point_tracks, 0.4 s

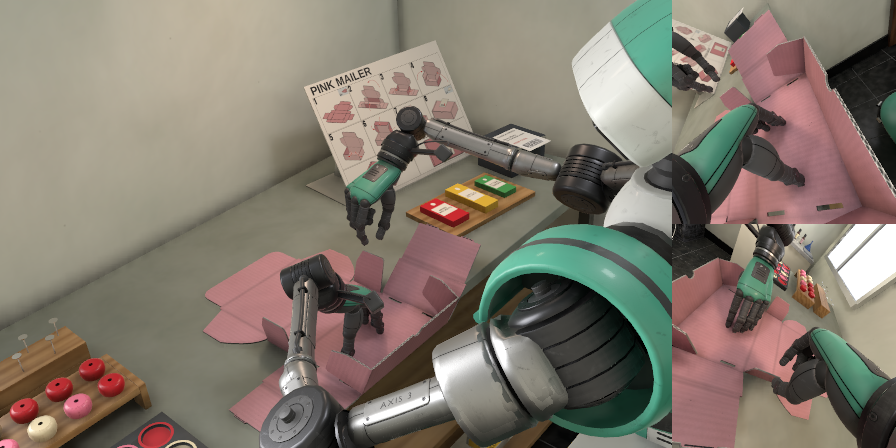R 67 23 1355, -1 91 41, -78 25 -57, 11, tips 15 28 123, 16 64 124, 6 43 73, -10 40 65, -21 39 59. L 44 200 1231, 9 86 50, -54 46 -70, 88, tips 15 1 126, 21 -96 127, 4 -107 124, -12 -102 122, -28 -101 104. Base. Camera 808, -9 -86 -50
0: (372.9, 174.8, 1.305)
1: (377.1, 233.1, 1.364)
2: (364.6, 237.4, 1.346)
3: (0.015, 0.028, 0.123)
4: (0.016, 0.064, 0.124)
5: (0.006, 0.043, 0.073)
6: (-0.010, 0.040, 0.065)
7: (-0.021, 0.039, 0.059)
10: (355.9, 283.2, 1.171)
11: (344.2, 360.2, 1.193)
12: (377.2, 323.4, 1.269)
13: (0.015, 0.001, 0.126)
14: (0.021, -0.096, 0.127)
15: (0.004, -0.107, 0.124)
16: (-0.012, -0.102, 0.122)
17: (-0.028, -0.101, 0.104)
base: (0.000, 0.000, 0.000)

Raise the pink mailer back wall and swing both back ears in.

0: (370.8, 193.2, 1.323)
1: (375.9, 249.6, 1.383)
2: (361.7, 254.7, 1.363)
3: (0.015, 0.026, 0.124)
4: (0.015, 0.068, 0.125)
5: (0.006, 0.043, 0.074)
6: (-0.010, 0.040, 0.066)
7: (-0.021, 0.039, 0.060)
10: (356.1, 291.3, 1.177)
11: (346.9, 365.7, 1.203)
12: (375.5, 334.1, 1.269)
13: (0.016, -0.016, 0.128)
14: (0.021, -0.090, 0.128)
15: (0.004, -0.102, 0.125)
16: (-0.013, -0.103, 0.122)
17: (-0.028, -0.102, 0.104)
